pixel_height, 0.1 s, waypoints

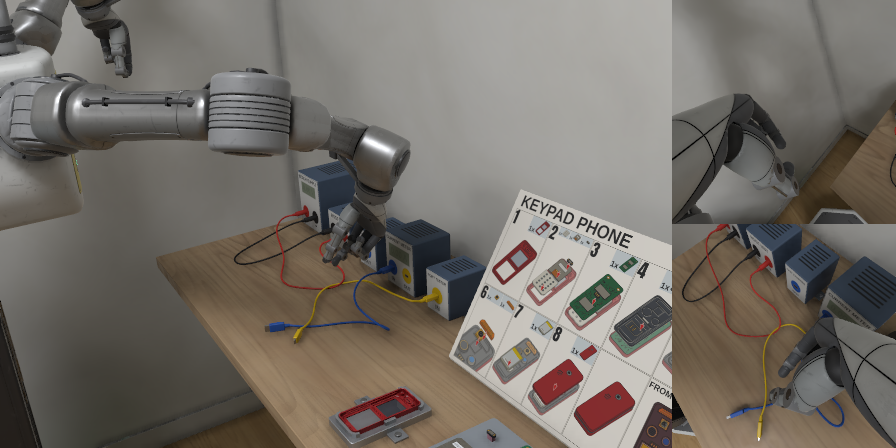R -48 549 1182, -65 73 -20, 40 56 73, 8, tips 16 33 135, 16 68 136, 7 47 80, -11 43 71. L -455 238 1480, 8 100 -3, 12 -4 -99, 10, tips 17 -32 122, 18 -69 123, 7 -47 80, -11 -43 71. Base. Camera 670, -3 38 92, 100 8 0

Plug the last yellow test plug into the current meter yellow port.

R328258119508473497500t500500500i500500500m500500500r500500500 L126074432500499499501t500501500i500500500m500500500r500500500 B500500501
